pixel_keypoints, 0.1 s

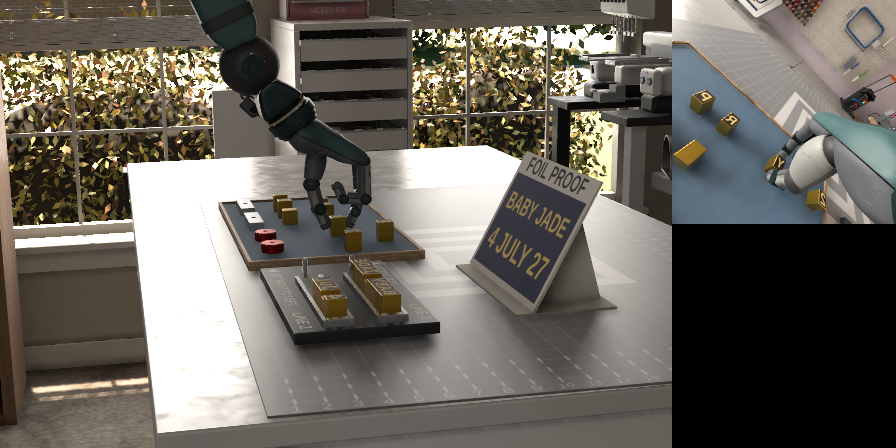R 4 -8 1480, 2 98 22, 98 -6 18, 9, tips 15 29 124, 16 61 125, 6 44 74. Base. Camera 348, -2 -98 -22

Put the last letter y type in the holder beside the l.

R500355500495490500510488499t501514496i502487496m500500497 B500500500
